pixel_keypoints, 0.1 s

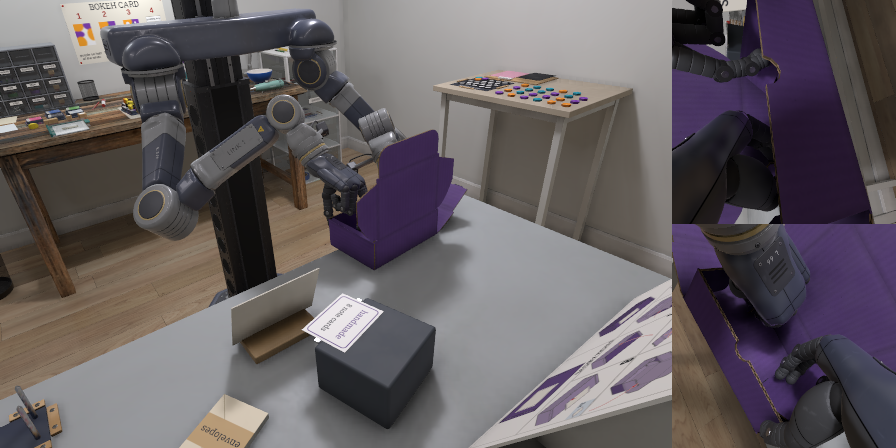R 21 -6 855, 3 94 33, 92 10 -38, 47, tips 16 15 125, 24 75 125, 7 79 126, -10 40 66, -21 39 60. L 167 1 892, 63 77 12, 39 -45 81, 0, tips 17 -43 122, 23 -57 124, 9 -54 124, -10 -43 56, -22 -42 51. Base. Camera 473, -5 -87 -50

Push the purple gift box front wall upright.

R508408497495494496523499499t500508499i500498500m499497499r500500499l500500500 L543437503579500505576507505t502475487i498511495m497513493r500500500l501501500 B500500500
